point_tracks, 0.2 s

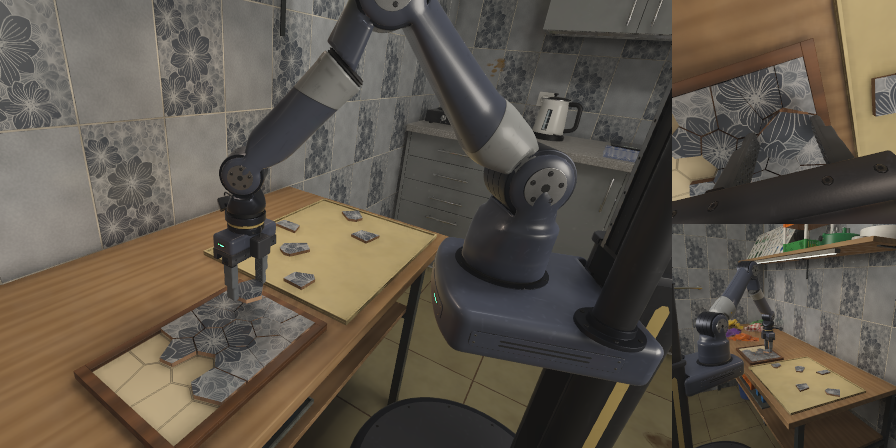R -169 114 710, -8 90 42, 54 -31 78, 61. Base. Camera 479, 8 -91 -41
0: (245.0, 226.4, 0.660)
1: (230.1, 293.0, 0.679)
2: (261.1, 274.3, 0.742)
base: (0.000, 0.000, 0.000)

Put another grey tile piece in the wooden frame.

0: (232.4, 235.2, 0.626)
1: (215.8, 302.9, 0.650)
2: (251.6, 286.9, 0.702)
